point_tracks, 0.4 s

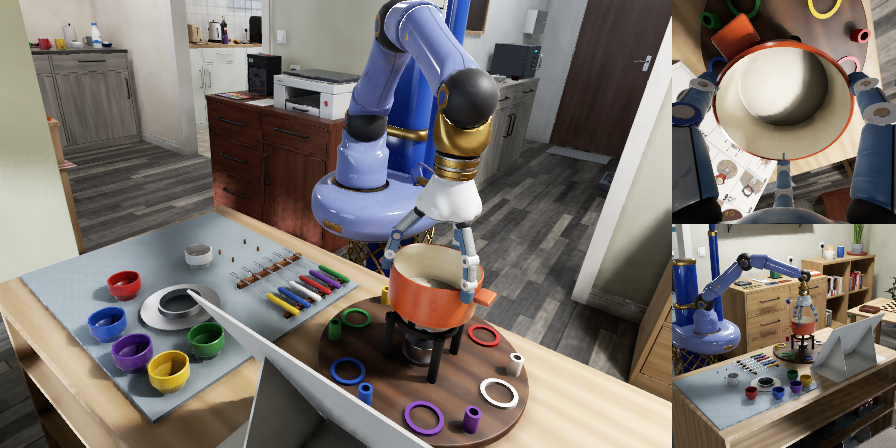R 155 65 655, -5 90 43, 99 11 -11, 133, tips 0 -75 148, 65 37 148, -63 36 149. Base. Camera 531, 6 -90 -44
0: (449.5, 192.5, 0.604)
1: (386.5, 259.4, 0.664)
2: (487.2, 271.4, 0.647)
3: (0.000, -0.075, 0.148)
4: (0.065, 0.037, 0.148)
5: (-0.063, 0.036, 0.149)
base: (0.000, 0.000, 0.000)

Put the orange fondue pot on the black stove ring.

0: (448.0, 198.7, 0.610)
1: (390.4, 265.1, 0.668)
2: (480.3, 275.4, 0.655)
3: (0.000, -0.048, 0.151)
4: (0.031, 0.014, 0.150)
5: (-0.030, 0.015, 0.151)
